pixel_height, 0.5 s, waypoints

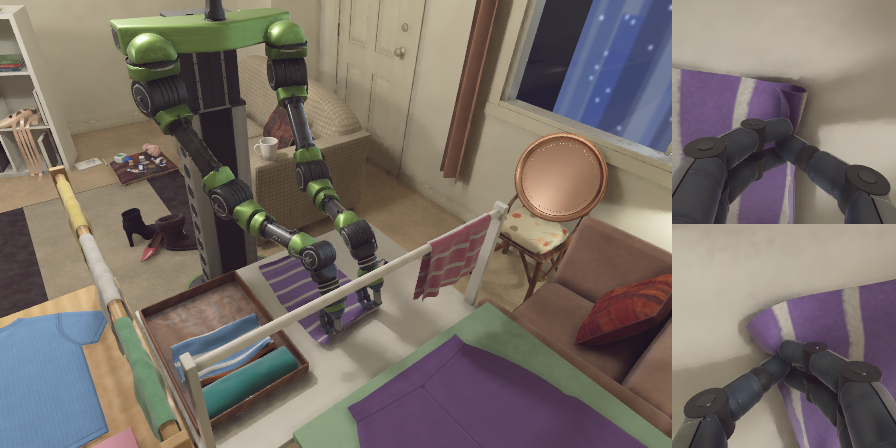R 32 969 798, 2 100 -3, -54 4 84, 0, tips 0 -4 146, 12 5 147, -12 5 147. L 145 970 903, 3 100 -3, 61 -4 -79, 0, tips 0 2 142, 12 -3 144, -12 -3 144. Base. Camera 1004, 3 59 80, 100 -5 0

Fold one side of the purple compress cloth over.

R329325045497500498501t500522487i500482491m500480490 L367300045497500498500t500488494i500511495m500510495 B500500500
